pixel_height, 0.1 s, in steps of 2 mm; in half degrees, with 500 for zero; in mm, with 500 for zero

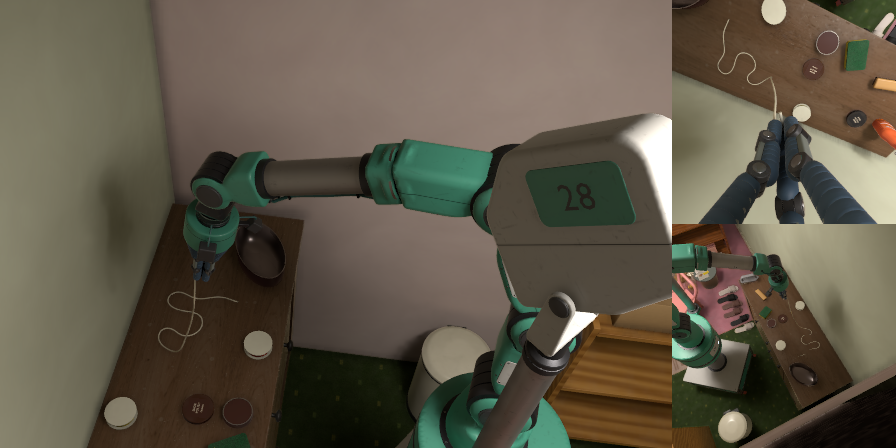R -181 1177 894, -17 98 5, 85 17 -50, 5. Camera 2440, 6 74 67, 100 -8 0

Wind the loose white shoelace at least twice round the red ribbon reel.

R204256660500500501496
